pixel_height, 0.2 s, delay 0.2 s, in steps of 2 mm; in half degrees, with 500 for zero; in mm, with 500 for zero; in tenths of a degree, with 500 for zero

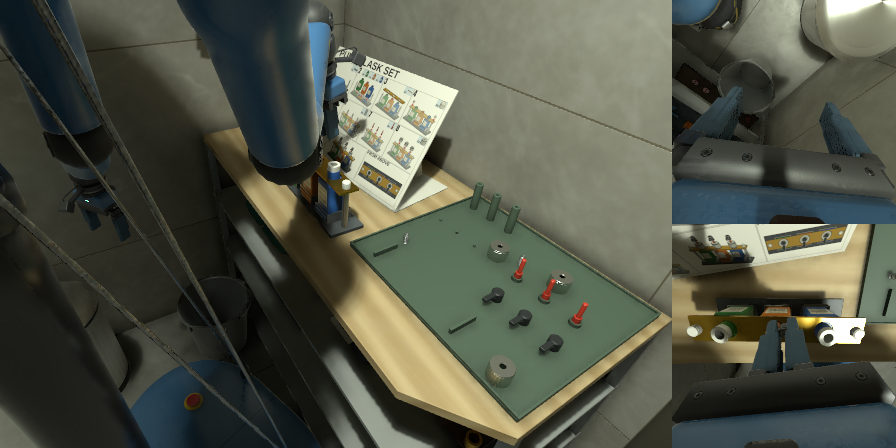R -5 384 831, 15 98 12, 64 0 -77, 10. L -579 683 842, 0 100 0, -92 0 40, 94. Base. Camera 1290, 2 61 79, 100 -2 0

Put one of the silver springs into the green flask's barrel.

R300118452501500500497 L108229303
